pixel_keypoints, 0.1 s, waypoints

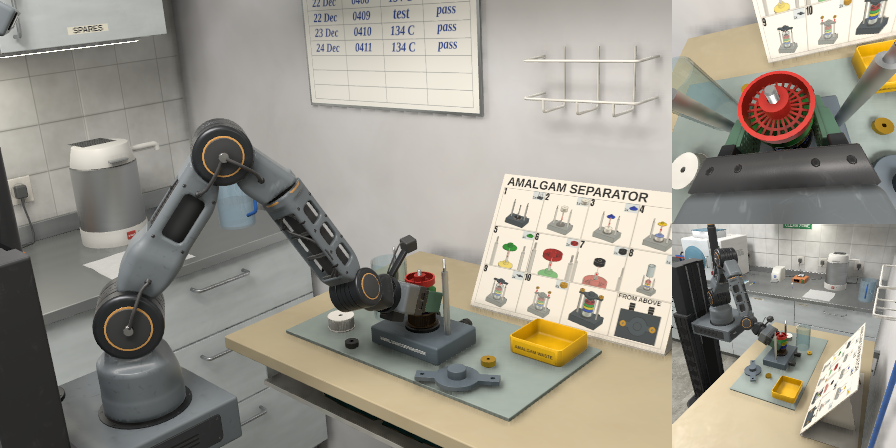R 164 143 1480, 69 14 71, 69 15 -70, 59. Base. Camera 690, -9 -95 -29

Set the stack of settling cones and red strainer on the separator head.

R541575493569579491597589495 B500500500
